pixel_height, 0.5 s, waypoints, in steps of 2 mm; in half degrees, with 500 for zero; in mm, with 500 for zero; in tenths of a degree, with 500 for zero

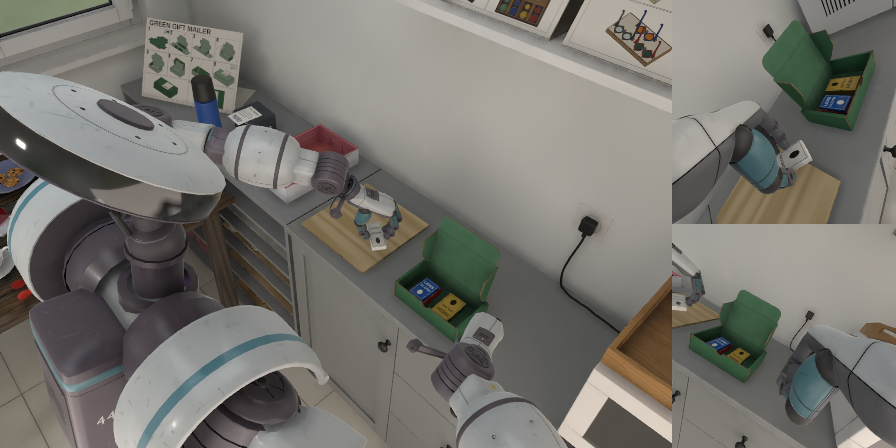R 279 1000 659, 9 95 31, 62 -30 72, 0, tips 30 54 100, 26 60 154, 9 54 93. L 99 1050 1059, 2 99 11, -99 4 -11, 34, tips 22 -30 153, 30 -85 154, 5 -85 154. Base. Camera 1958, -1 69 72, 100 1 0

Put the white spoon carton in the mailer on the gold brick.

R472347479500500500500t501500500i500499500m500500500 L391252460507567500485t501483496i500511497m500506498 B500500500
